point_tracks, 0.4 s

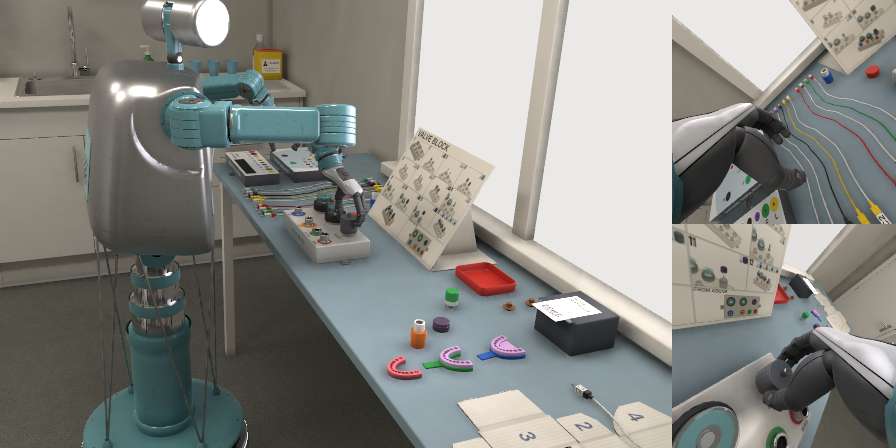R 33 -12 1768, -4 93 35, 67 29 -69, 45, tips 16 16 124, 24 77 125, 7 76 125. L -163 -242 2148, -3 93 36, -93 10 -35, 54, tips 15 -12 124, 24 -81 125, 6 -81 125. Base. Camera 716, 3 -93 -36
0: (349.6, 173.8, 1.726)
1: (339.1, 214.8, 1.791)
2: (356.3, 222.0, 1.746)
3: (0.016, 0.016, 0.124)
4: (0.024, 0.077, 0.125)
5: (0.007, 0.076, 0.125)
10: (283.5, 107.8, 2.105)
11: (271.9, 146.5, 2.134)
12: (294.4, 145.1, 2.161)
13: (0.015, -0.012, 0.124)
14: (0.024, -0.081, 0.125)
15: (0.006, -0.081, 0.125)
base: (0.000, 0.000, 0.000)

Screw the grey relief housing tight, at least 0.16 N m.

0: (350.1, 174.0, 1.725)
1: (334.3, 217.9, 1.769)
2: (362.3, 219.1, 1.767)
3: (0.016, 0.013, 0.125)
4: (0.024, 0.081, 0.125)
5: (0.007, 0.080, 0.125)
10: (283.5, 107.8, 2.105)
11: (271.8, 146.5, 2.134)
12: (294.4, 145.0, 2.161)
